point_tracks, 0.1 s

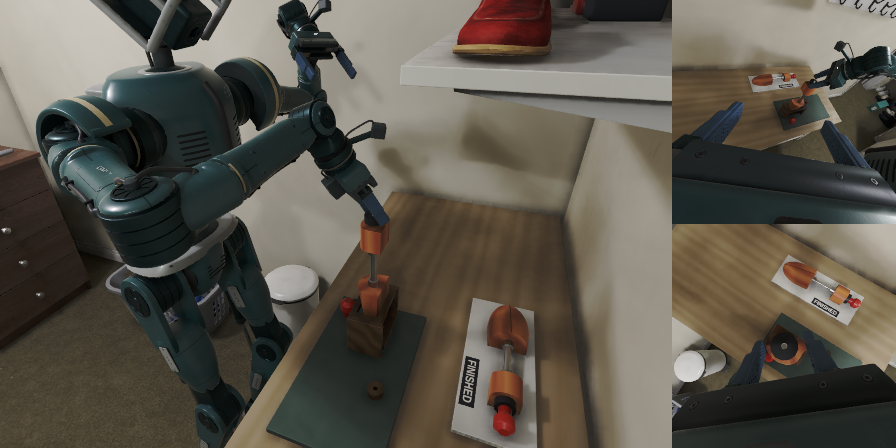R 72 -23 747, 53 67 52, 35 39 -85, 54. L -8 -357 944, 48 82 -30, -78 25 -57, 110. Base. Camera 686, -3 -86 -51
0: (339.8, 162.8, 0.684)
1: (365.0, 203.9, 0.778)
2: (382.2, 218.0, 0.715)
10: (308.0, 38.0, 0.980)
11: (309.0, 73.6, 0.907)
12: (352.2, 71.6, 0.981)
base: (0.000, 0.000, 0.000)

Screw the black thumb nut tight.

0: (343.2, 155.0, 0.678)
1: (360.4, 203.1, 0.771)
2: (387.0, 209.1, 0.713)
